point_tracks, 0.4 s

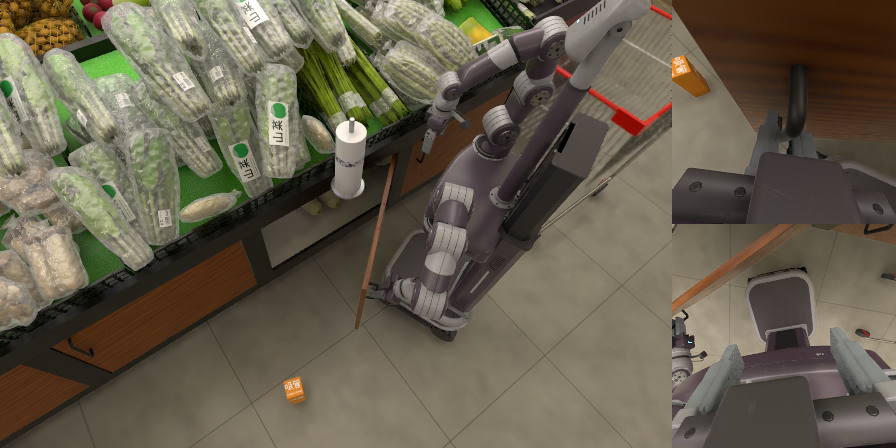R 331 -287 1342, -1 51 86, 56 -71 43, 94. L 145 256 1493, -66 19 73, 31 -81 49, 15. Camera 1980, 2 -51 -86
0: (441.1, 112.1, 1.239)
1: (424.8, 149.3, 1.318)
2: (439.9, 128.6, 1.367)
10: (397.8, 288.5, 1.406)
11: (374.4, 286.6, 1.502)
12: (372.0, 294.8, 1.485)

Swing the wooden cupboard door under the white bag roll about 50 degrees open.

0: (441.2, 112.1, 1.239)
1: (424.9, 149.3, 1.318)
2: (440.0, 128.6, 1.367)
10: (399.0, 288.8, 1.402)
11: (375.0, 288.4, 1.495)
12: (373.6, 293.2, 1.485)
